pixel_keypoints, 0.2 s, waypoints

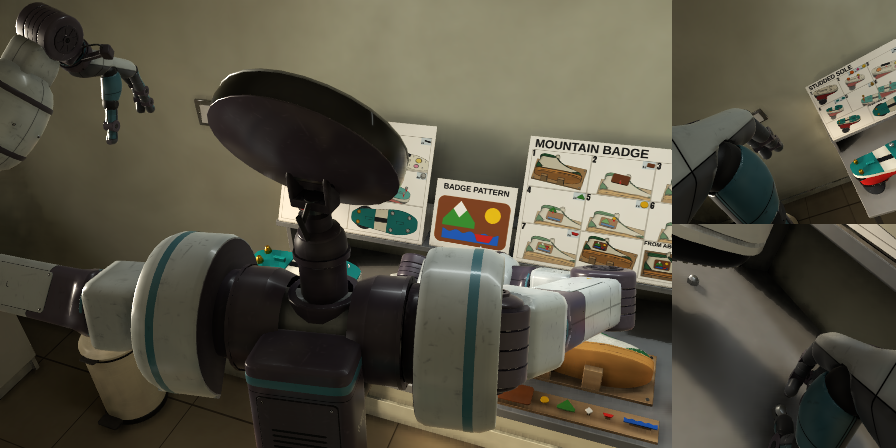R 176 240 1771, 11 82 56, -10 -55 83, 13, tips 24 35 133, 26 82 135, 9 55 93. L -421 -212 1353, 10 83 56, -24 56 -79, 119, tips 21 14 152, 30 -130 154, 6 -130 154. Base. Camera 1216, -10 -82 -56

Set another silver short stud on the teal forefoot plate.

R562587504566643506564633503t500500500m500500500 L277259500 B500500500
